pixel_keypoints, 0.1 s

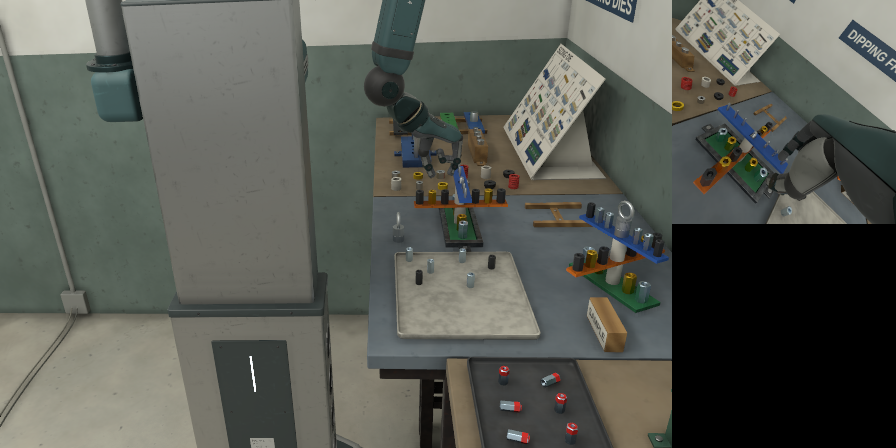R 219 -111 1281, 9 82 57, 99 -13 3, 12, tips 15 27 124, 15 67 126, 6 42 70. Base. Camera 662, -4 -89 -46

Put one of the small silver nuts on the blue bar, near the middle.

R592354494585439484603434487t500500500i500499500m500501503 B500500500
